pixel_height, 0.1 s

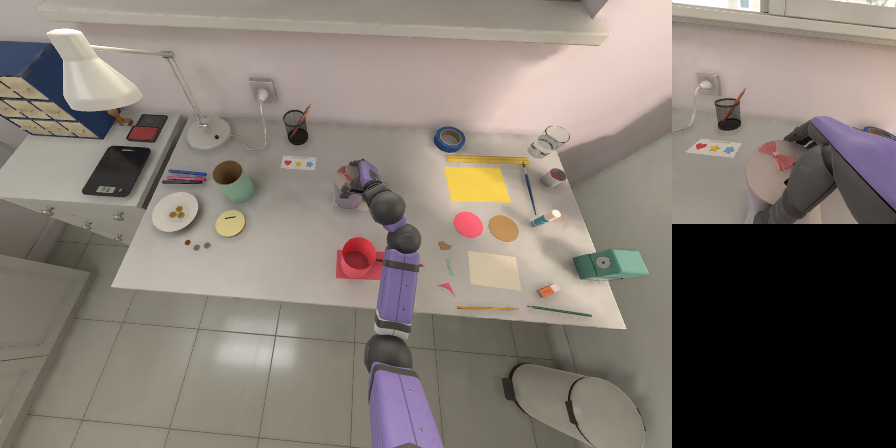R 39 582 402, -49 81 31, 32 -17 93, 92, tips 14 -9 122, 22 100 120, 3 95 123, -12 93 120, -28 92 103. Base. Camera 694, 0 92 40, 100 0 0

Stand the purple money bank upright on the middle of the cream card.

R351180104500504500485t499518502i499492502m502491500r500500500 B500500500
